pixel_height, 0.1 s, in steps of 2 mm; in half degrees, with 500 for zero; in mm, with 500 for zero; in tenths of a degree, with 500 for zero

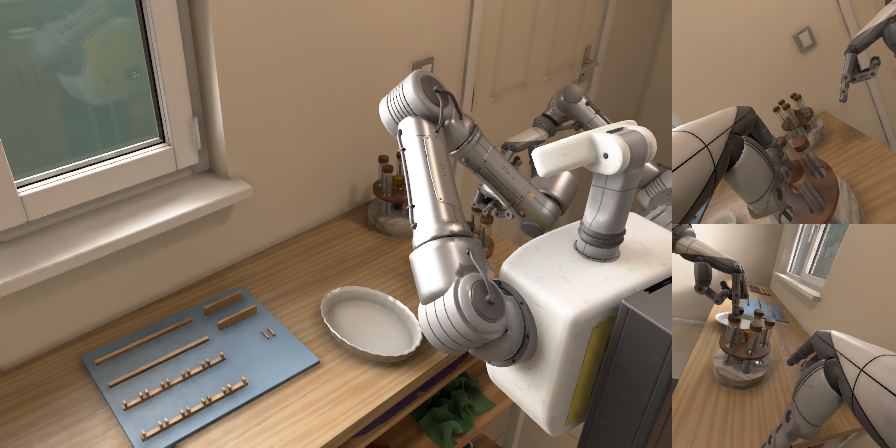R 460 772 1407, -12 93 -35, -97 -19 -17, 73, tips 9 -10 133, 16 112 134, 7 47 80, -11 43 71. L 349 753 1214, -13 94 33, 58 34 -74, 0, tips 22 -48 87, 18 -56 136, 6 -47 80, -11 -43 71. Base. Camera 1799, 0 54 84, 100 1 0

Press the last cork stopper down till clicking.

R514181513500500500501t500500500i500500500m500499500r500500500 L487221513498500500500t500500501i500505499m500500500r500500501 B500500500
